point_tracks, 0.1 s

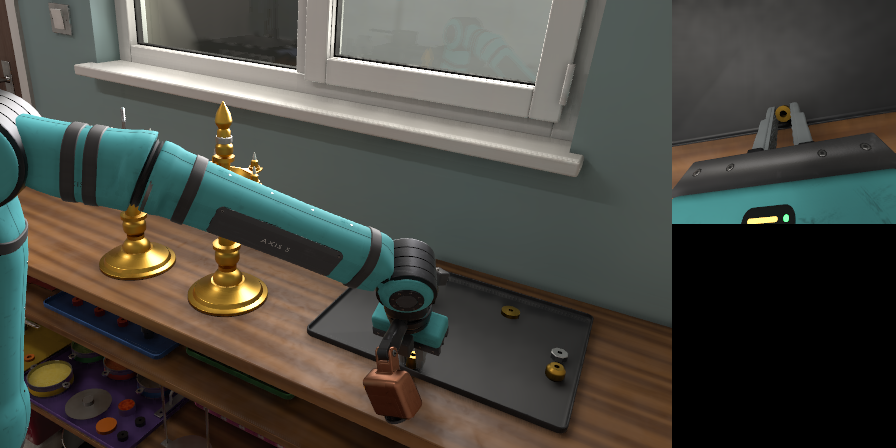R 130 226 948, 14 69 71, 89 24 -40, 19. Base. Camera 622, 6 -90 -42
0: (408.2, 316.0, 0.862)
1: (400.8, 352.5, 0.955)
2: (422.2, 360.0, 0.940)
base: (0.000, 0.000, 0.000)

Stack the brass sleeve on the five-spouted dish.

0: (407.3, 294.2, 0.851)
1: (405.0, 335.0, 0.940)
2: (416.2, 338.8, 0.932)
